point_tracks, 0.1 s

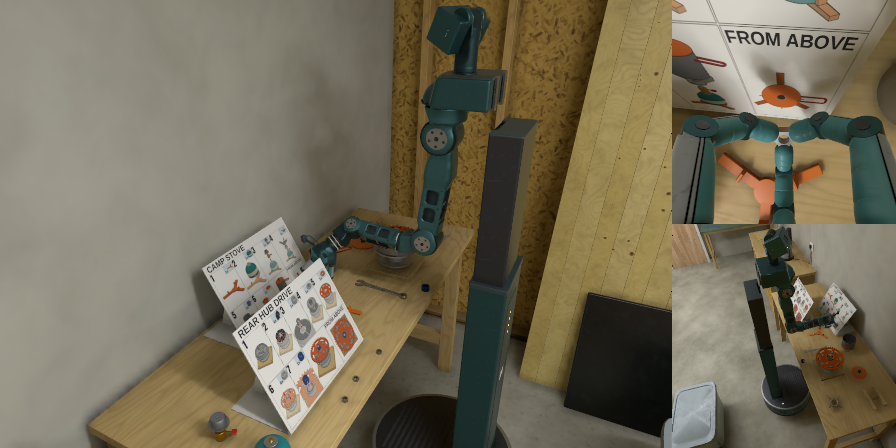R -87 192 1762, -41 77 49, 75 -2 66, 13, tips 0 -15 135, 13 7 135, -13 7 135. Base. Camera 996, -2 -91 -42
0: (324.1, 251.8, 1.703)
1: (307.2, 276.8, 1.751)
2: (314.4, 275.9, 1.773)
3: (0.000, -0.015, 0.135)
4: (0.013, 0.007, 0.135)
5: (-0.013, 0.007, 0.135)
base: (0.000, 0.000, 0.000)

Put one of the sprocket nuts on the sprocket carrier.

0: (333.9, 245.0, 1.727)
1: (316.9, 267.2, 1.788)
2: (321.4, 267.2, 1.800)
3: (0.000, -0.012, 0.133)
4: (0.007, 0.005, 0.132)
5: (-0.008, 0.005, 0.132)
